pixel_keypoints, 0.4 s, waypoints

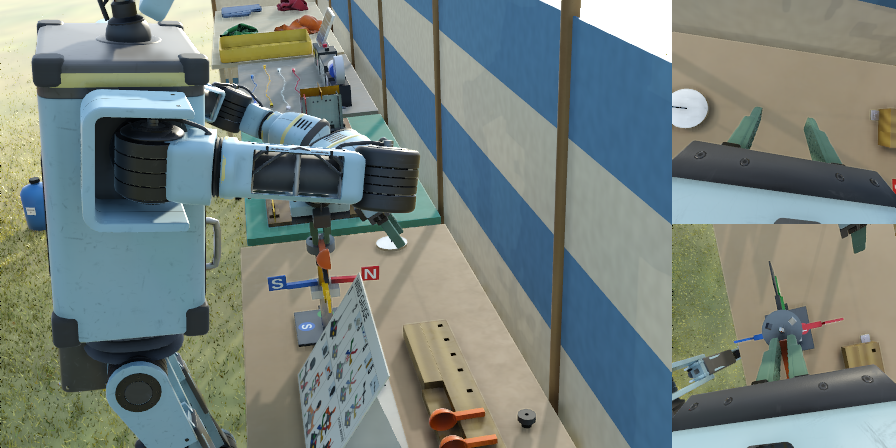R -30 26 1697, 2 66 75, 99 -11 8, 11. L 140 27 1936, 56 76 32, -1 39 -92, 60. Base. Camera 1644, -7 -91 -41

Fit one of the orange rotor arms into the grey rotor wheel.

R482452505479521501489519501 L532455501562527500560506500
